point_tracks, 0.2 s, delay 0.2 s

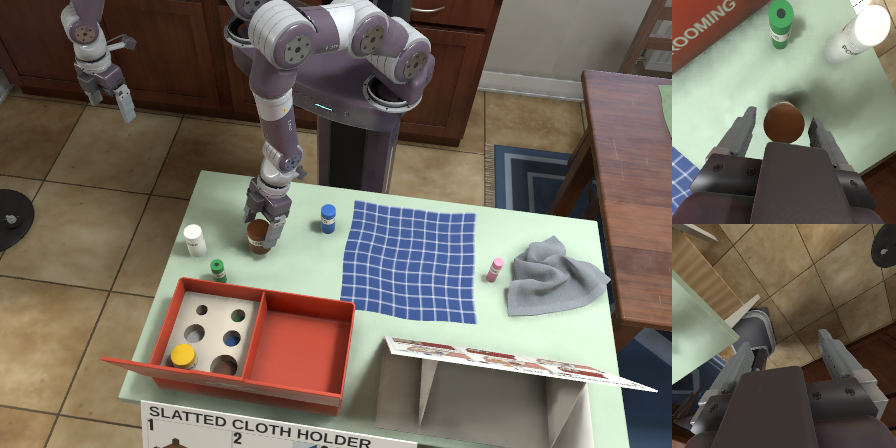R -518 -271 1365, -3 58 81, -85 -44 29, 94. L -172 13 1327, -29 71 65, -60 -66 45, 76. Base. Camera 1155, 3 -58 -81
0: (95.6, 64.5, 1.267)
1: (129.8, 115.4, 1.349)
2: (93.4, 96.5, 1.382)
10: (270.6, 189.1, 1.250)
11: (247.4, 214.7, 1.349)
12: (270.5, 243.1, 1.306)
base: (0.000, 0.000, 0.000)

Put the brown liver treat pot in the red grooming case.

0: (95.9, 64.2, 1.268)
1: (130.0, 115.2, 1.349)
2: (93.6, 96.3, 1.382)
10: (270.5, 189.9, 1.253)
11: (247.3, 215.5, 1.352)
12: (270.3, 243.8, 1.308)
